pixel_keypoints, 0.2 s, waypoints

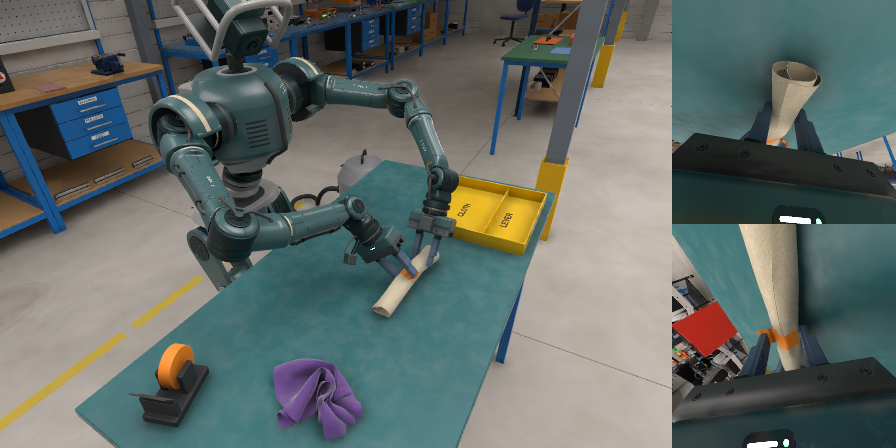R 167 121 1024, 65 72 22, -60 32 74, 42. L 222 91 1078, -22 97 12, 81 25 -53, 31. Base. Camera 693, -5 -85 -53

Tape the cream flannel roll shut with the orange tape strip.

R545516480577571503559573496 L591482509592553501578549499 B501500500
